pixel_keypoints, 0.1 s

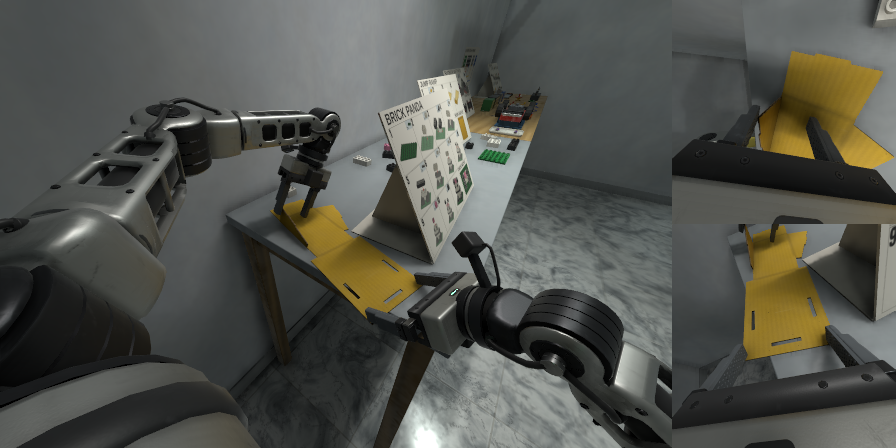R 105 119 396, -50 10 86, 79 -35 49, 110. L -106 -33 582, -38 88 28, 70 8 71, 66. Base. Head 38 36. Camera 345, 0 -81 -58

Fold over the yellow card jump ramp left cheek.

R632630508534640507586580506 L473411505467483499440478507 B500500500
